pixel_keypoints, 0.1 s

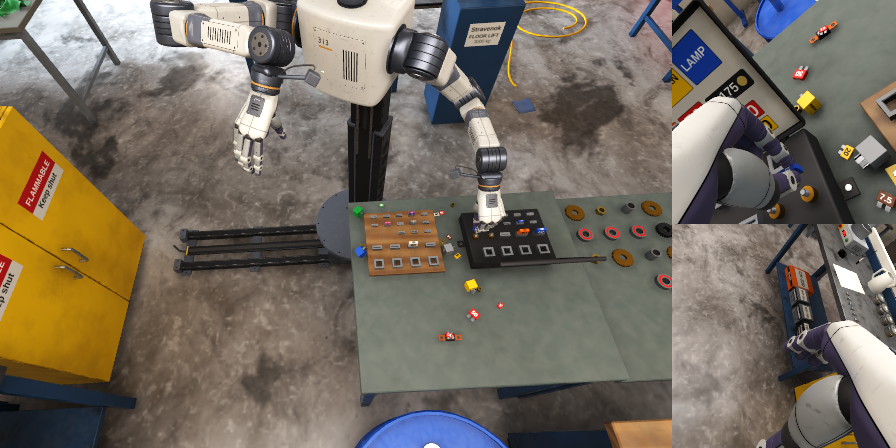R -154 -166 844, 4 50 86, -46 78 -43, 96, tips 15 -12 123, 21 106 124, 4 106 125, -13 107 122, -28 104 102. L 442 10 1150, 4 54 84, -7 -84 54, 0, tips 15 -40 124, 16 -55 125, 6 -46 63, -10 -43 56, -22 -42 51. Base. Camera 2019, -4 -50 -86

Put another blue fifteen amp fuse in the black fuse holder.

R421332500 L661464505t502488496i502512495m500500500r500500500l500500500 B500500500
